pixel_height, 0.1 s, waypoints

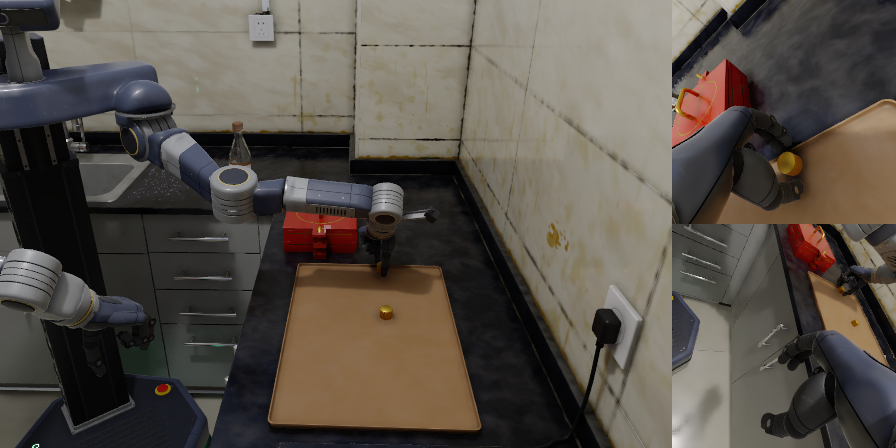R -350 593 707, 0 100 0, 54 0 84, 63, tips 15 8 124, 24 85 125, 7 85 125, -10 40 66, -21 39 60. L 112 660 1108, 0 100 0, 5 0 -100, 41, tips 15 -19 124, 24 -75 126, 7 -75 125, -10 -40 66, -21 -39 60. Base. Camera 684, 0 45 89, 100 0 0

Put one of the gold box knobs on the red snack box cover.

R120353091499500499500t500500500i500499500m500500500l501500499 L382263024500500500485t500492500i500510500m500508500r500500499l500500500 B500500500
